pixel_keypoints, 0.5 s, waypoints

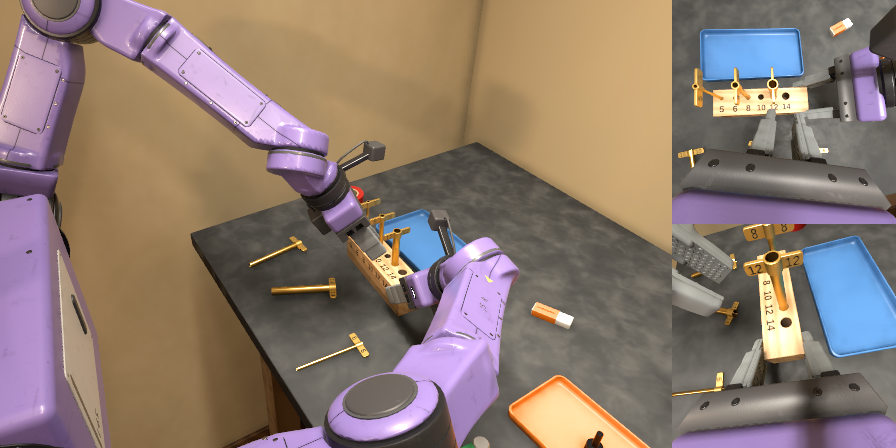R 118 105 903, -32 20 93, 89 -27 36, 50. L 56 31 874, 52 60 61, 25 58 -78, 25. Camera 658, -1 -81 -59

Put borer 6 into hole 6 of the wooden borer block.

R608583501555604502587587499 L489476511527575490530550486
